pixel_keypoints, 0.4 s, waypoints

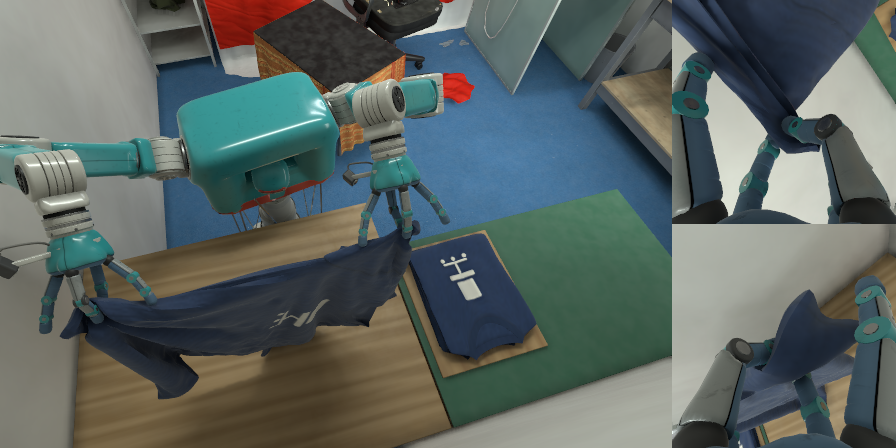R -360 136 577, 22 96 17, -18 -13 97, 2, tips 0 -9 123, 77 0 122, 0 7 125, -75 0 122. L 118 10 655, 22 96 16, -17 -12 98, 0, tips 0 7 121, 76 0 121, 0 -5 125, -76 0 122. Base. Camera 1132, 0 -50 -86

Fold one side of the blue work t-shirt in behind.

R238519500262635503266628495t500530475i499500500m500457450r500500500 L555404495567506494571509494t500472476i500500500m500542450r500500500 B500500500
